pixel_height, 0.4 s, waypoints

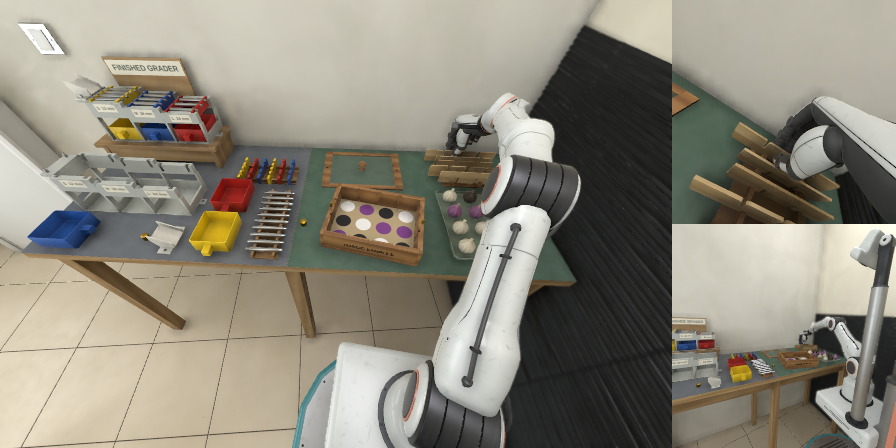R 451 560 821, 2 99 15, 8 -15 99, 7, tips 21 53 176, 34 81 178, 9 81 178, -14 57 94, -31 55 84. Base. Camera 614, 0 77 63, 100 0 0

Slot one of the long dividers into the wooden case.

R452151054499500500493t500508500i500493500m500493500r500500500l500500500 B500500500
